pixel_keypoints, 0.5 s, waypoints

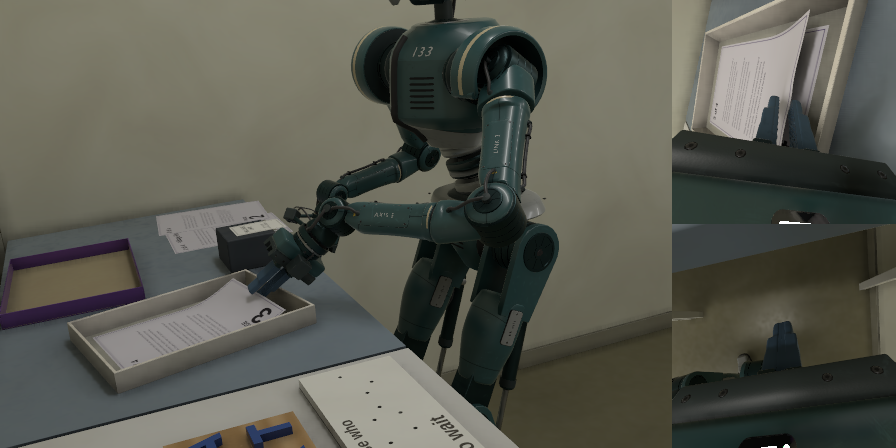R -63 125 1926, -26 96 12, -39 -22 89, 0. L -146 124 1453, -73 66 19, 63 53 57, 13. Base. Camera 1385, -9 -95 -29

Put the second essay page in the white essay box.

R486505500476576498471570502 L490461504450530504439517504 B500500500
